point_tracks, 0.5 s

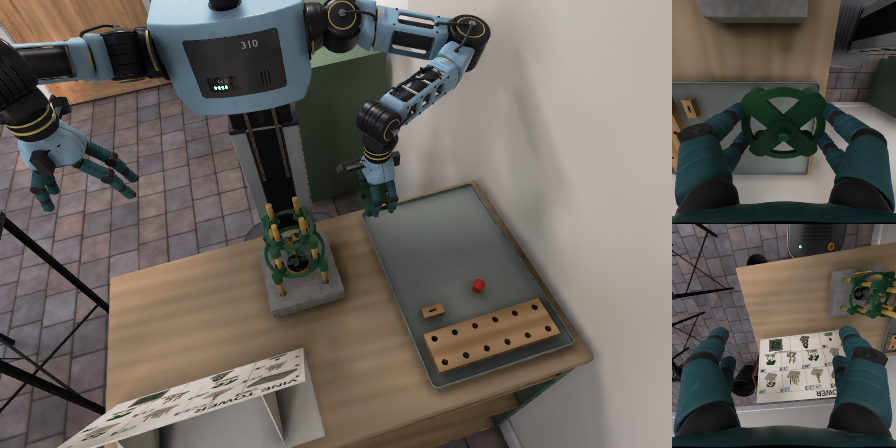R -409 -56 696, 6 58 81, 99 -16 5, 112, tips 19 -66 131, 19 66 131, -19 66 131, -19 -66 131. L 96 -68 988, 6 59 81, -27 -77 58, 74, tips 19 44 131, 19 -45 131, -19 -46 131, -19 45 131. Base. Camera 951, -6 -58 -81
0: (43.9, 134.6, 0.598)
1: (48.4, 195.3, 0.692)
2: (128.7, 182.8, 0.699)
3: (0.019, -0.066, 0.131)
4: (0.019, 0.066, 0.131)
5: (-0.019, 0.066, 0.131)
6: (-0.019, -0.066, 0.131)
10: (376.7, 158.1, 0.892)
11: (369.2, 180.4, 1.015)
12: (382.3, 209.2, 0.961)
13: (0.019, 0.044, 0.131)
14: (0.019, -0.045, 0.131)
15: (-0.019, -0.046, 0.131)
16: (-0.019, 0.045, 0.131)
base: (0.000, 0.000, 0.000)

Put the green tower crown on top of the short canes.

0: (43.6, 134.8, 0.598)
1: (48.3, 195.5, 0.692)
2: (128.5, 182.9, 0.698)
10: (331.5, 144.6, 0.787)
11: (330.1, 173.3, 0.907)
12: (340.3, 200.1, 0.861)
13: (0.018, 0.035, 0.131)
14: (0.019, -0.030, 0.131)
15: (-0.019, -0.029, 0.131)
16: (-0.019, 0.027, 0.131)
